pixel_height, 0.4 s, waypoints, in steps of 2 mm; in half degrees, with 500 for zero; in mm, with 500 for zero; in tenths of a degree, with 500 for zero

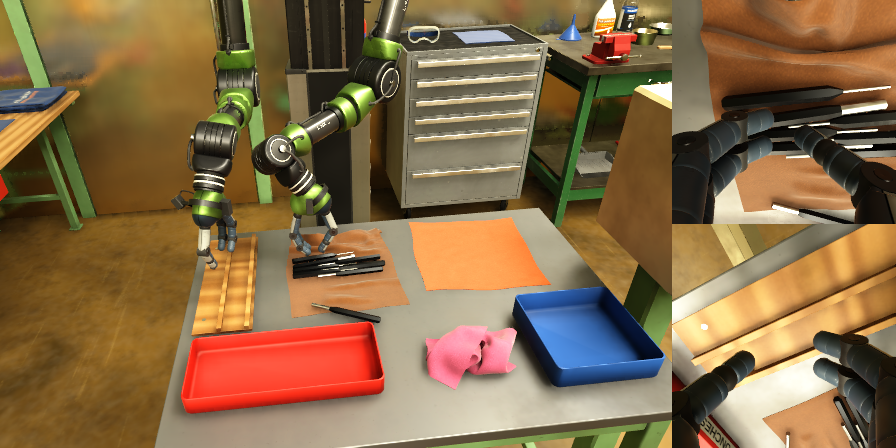R -269 608 845, 1 100 0, 25 0 97, 44, tips 0 -31 146, 12 30 147, -12 30 147. L -75 661 933, 2 99 -12, 100 -2 0, 15, tips 0 17 145, 12 -16 146, -12 -16 146. Base. Camera 1560, -2 54 84, 100 4 0

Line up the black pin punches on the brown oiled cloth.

R218252476500500500501t500500500i500500500m500500500 L312245448509557496499t500500500i500500500m500500500 B500500500
